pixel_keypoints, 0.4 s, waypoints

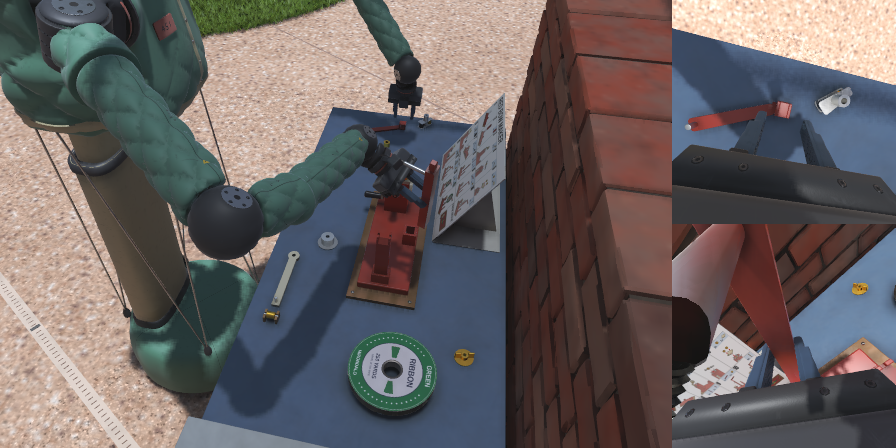R 213 -64 1305, 77 59 23, -52 80 -31, 28. L 241 -389 1920, 5 52 85, 98 16 -15, 47. Base. Camera 1131, 0 -72 -70

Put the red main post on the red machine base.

R539398550577430547577438548 L568299500
